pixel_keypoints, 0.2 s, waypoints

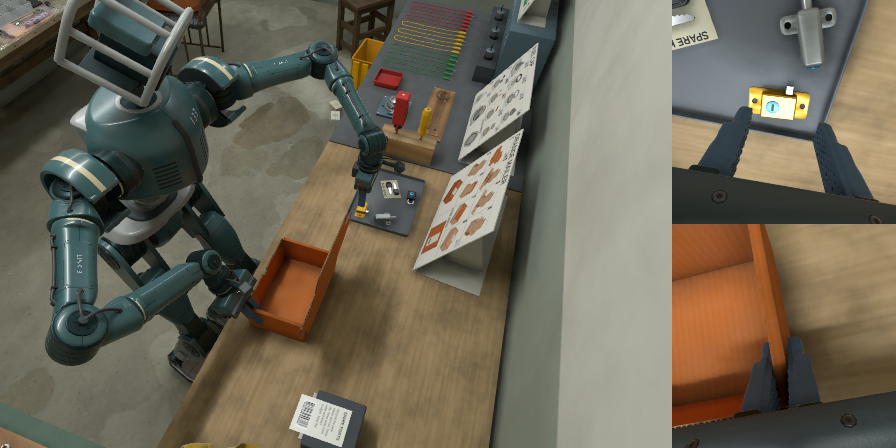R -190 228 1162, 50 67 54, -32 73 -61, 8. L 87 -85 1411, -5 63 78, -35 72 -60, 54. Base. Camera 1100, 5 -64 -77

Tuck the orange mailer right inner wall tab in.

R392594500427620511416654491 L532413500 B500500500
